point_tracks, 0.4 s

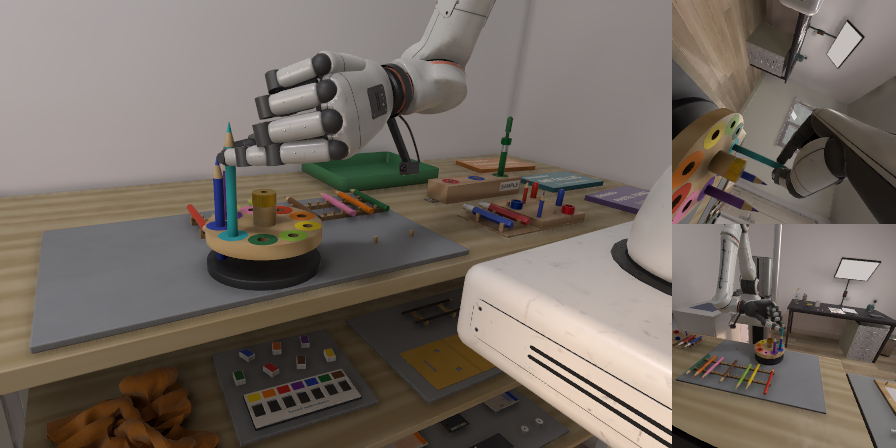R -110 -81 505, -98 22 4, 3 32 -95, 0, tips 22 52 176, 23 79 178, 9 65 89, -15 61 80, -31 60 72. Base. Camera 273, 4 -94 -35
0: (341.6, 126.7, 0.500)
1: (238.9, 149.4, 0.515)
2: (235.7, 152.4, 0.496)
3: (0.022, 0.052, 0.176)
4: (0.023, 0.079, 0.178)
5: (0.009, 0.065, 0.089)
6: (-0.015, 0.061, 0.080)
7: (-0.031, 0.060, 0.072)
base: (0.000, 0.000, 0.000)

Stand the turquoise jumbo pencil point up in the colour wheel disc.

0: (341.3, 135.6, 0.503)
1: (239.2, 158.1, 0.517)
2: (236.1, 161.4, 0.498)
3: (0.024, 0.064, 0.172)
4: (0.025, 0.068, 0.174)
6: (-0.014, 0.061, 0.079)
